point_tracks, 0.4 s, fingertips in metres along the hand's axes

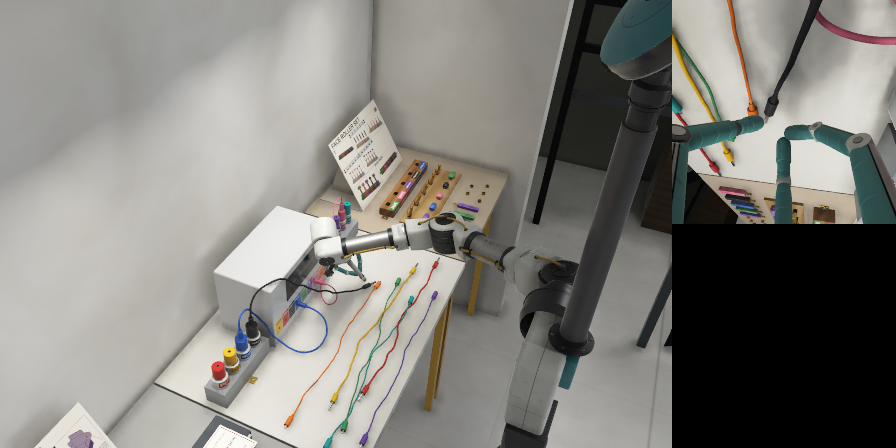R 75 163 2100, 39 47 79, -53 -59 61, 17, tips 0 -31 200, 7 3 200, -6 3 199. Base. Camera 2341, 0 -79 -62
0: (344.1, 256.2, 2.005)
1: (360.6, 275.1, 2.089)
2: (354.5, 268.1, 2.111)
3 thumb: (0.000, -0.031, 0.200)
4 index: (0.007, 0.003, 0.200)
5 middle: (-0.006, 0.003, 0.199)
base: (0.000, 0.000, 0.000)

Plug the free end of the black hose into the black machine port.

0: (346.9, 264.7, 2.001)
1: (361.7, 281.4, 2.093)
2: (354.3, 275.2, 2.112)
3 thumb: (0.000, -0.031, 0.201)
4 index: (0.006, 0.003, 0.200)
5 middle: (-0.005, 0.003, 0.199)
